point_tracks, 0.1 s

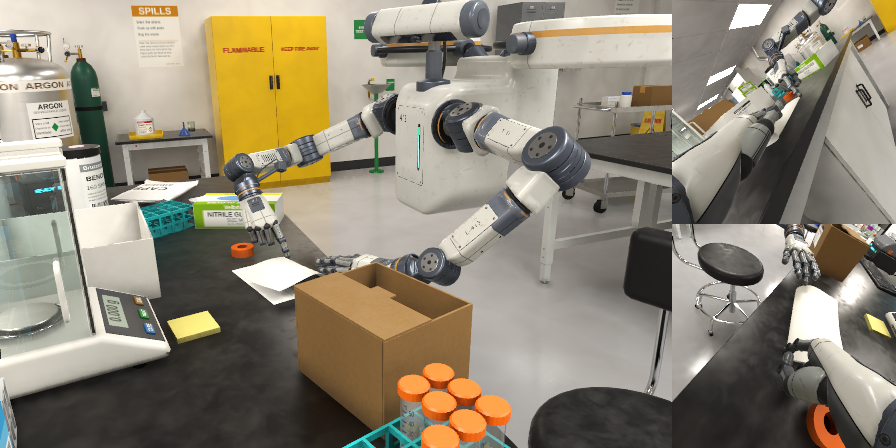R -153 59 1307, 21 88 43, 37 34 -87, 0, tips 32 78 94, 28 108 122, 5 41 64, -10 37 59, -22 37 55. L 42 149 1067, -39 73 55, 69 63 -35, 21, tips 56 -104 74, 26 -140 102, 4 -140 114, -18 -145 97, -39 -121 88. Camera 1249, -3 -95 -30
0: (261.5, 203.7, 1.256)
1: (273.3, 244.8, 1.316)
2: (275.4, 247.8, 1.299)
3: (0.032, 0.078, 0.094)
4: (0.028, 0.108, 0.122)
5: (0.005, 0.041, 0.064)
6: (-0.010, 0.037, 0.059)
7: (-0.022, 0.037, 0.055)
10: (380.9, 254.4, 1.001)
11: (362.3, 302.1, 1.060)
12: (348.3, 288.6, 1.074)
13: (0.056, -0.104, 0.074)
14: (0.026, -0.140, 0.102)
15: (0.004, -0.140, 0.114)
16: (-0.018, -0.145, 0.097)
17: (-0.039, -0.121, 0.088)

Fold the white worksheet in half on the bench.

0: (261.2, 202.2, 1.256)
1: (272.9, 242.9, 1.318)
2: (274.9, 246.0, 1.301)
4: (0.027, 0.107, 0.123)
5: (0.006, 0.041, 0.064)
7: (-0.021, 0.037, 0.055)
10: (380.9, 254.5, 1.001)
11: (362.3, 302.2, 1.060)
12: (348.2, 288.6, 1.074)
14: (0.026, -0.141, 0.100)
